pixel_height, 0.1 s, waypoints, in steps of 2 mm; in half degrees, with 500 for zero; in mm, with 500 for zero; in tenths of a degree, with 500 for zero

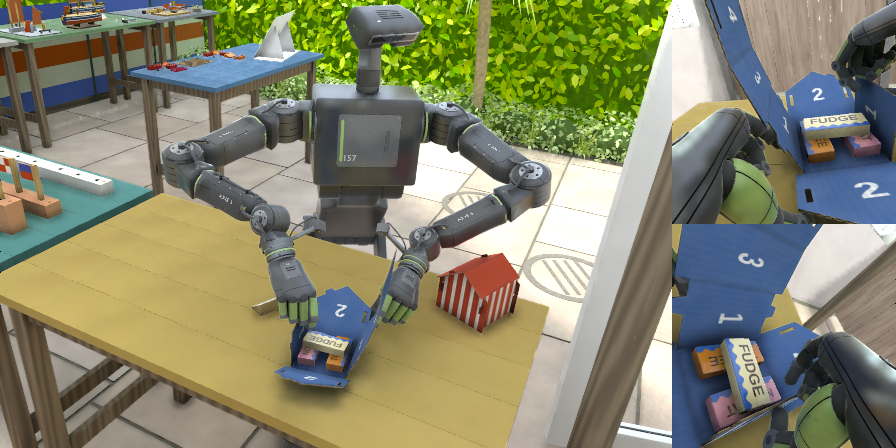R -33 712 933, 7 99 -13, 46 -15 -87, 14, tips 17 27 106, 17 67 108, 6 43 74, -10 40 66, -21 39 60. L 111 741 992, -55 79 -27, 2 34 94, 49, tips 15 -3 124, 15 -91 126, 6 -43 74, -9 -40 66, -21 -39 60. Base. Camera 1578, 2 46 89, 100 -5 0

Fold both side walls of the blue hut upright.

R302327429500499499499t502500500i500500500m500500503r500500500l500500500 L364317425505504507498t500500500i500501500m500500501r500500500l500500500 B500500501
